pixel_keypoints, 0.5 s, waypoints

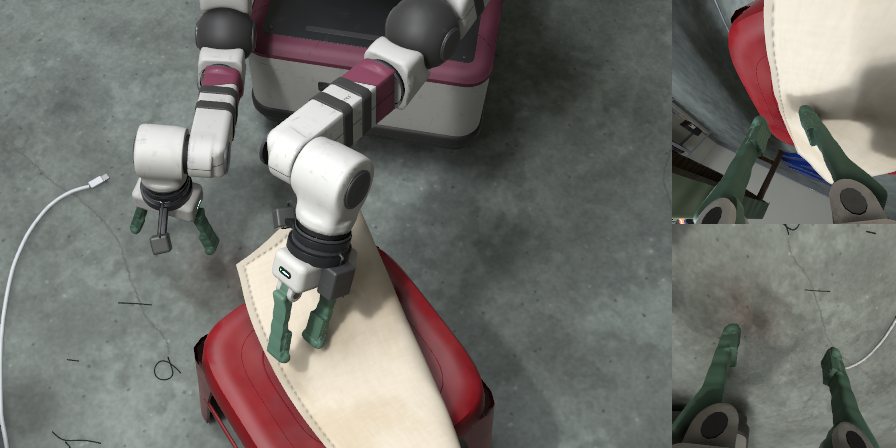R -238 13 1316, -7 50 86, -96 -27 8, 100. L -44 132 1020, -20 86 47, 71 -21 68, 38. Camera 1297, -1 -48 -88

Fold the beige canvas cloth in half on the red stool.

R331447500 L524527469517592514493692473
